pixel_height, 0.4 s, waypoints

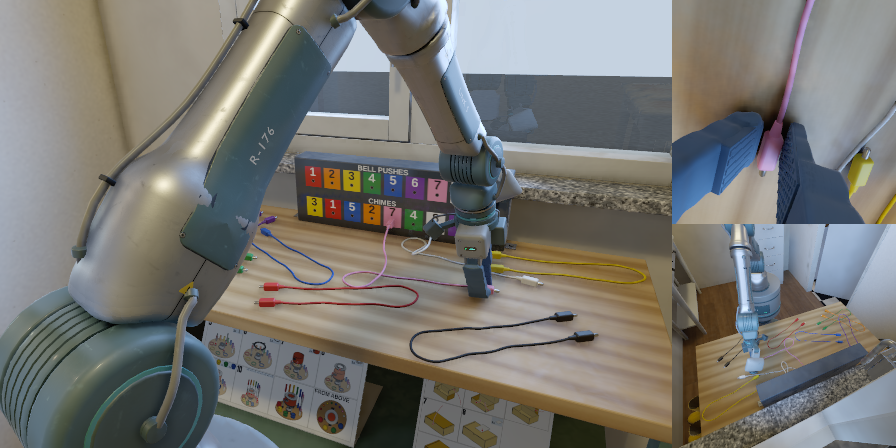R 246 447 736, 20 97 16, 39 -23 89, 17. Base. Camera 460, -1 40 91, 100 3 0

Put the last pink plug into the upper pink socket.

R481283012500500500483 B500500500
